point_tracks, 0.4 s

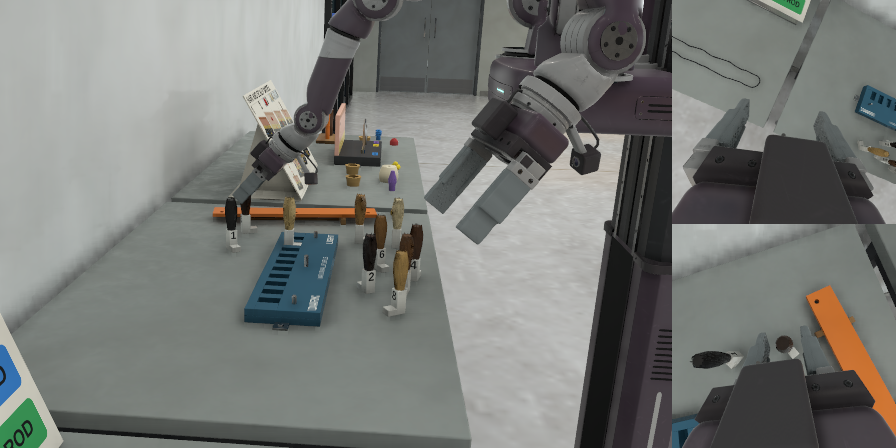R -198 -69 1510, -66 67 33, 18 -29 94, 46. L 125 -13 726, -63 76 13, -18 -30 94, 94. Base. Camera 474, 3 -96 -29
0: (278.8, 152.1, 1.470)
1: (239.0, 195.0, 1.479)
2: (248.1, 187.6, 1.541)
10: (532.2, 120.3, 0.711)
11: (437.7, 195.8, 0.779)
12: (475.4, 227.5, 0.672)
base: (0.000, 0.000, 0.000)

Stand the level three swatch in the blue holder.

0: (277.9, 152.8, 1.470)
1: (240.4, 193.7, 1.494)
2: (245.0, 190.0, 1.525)
10: (532.5, 120.6, 0.711)
11: (437.9, 195.9, 0.779)
12: (475.6, 227.5, 0.672)
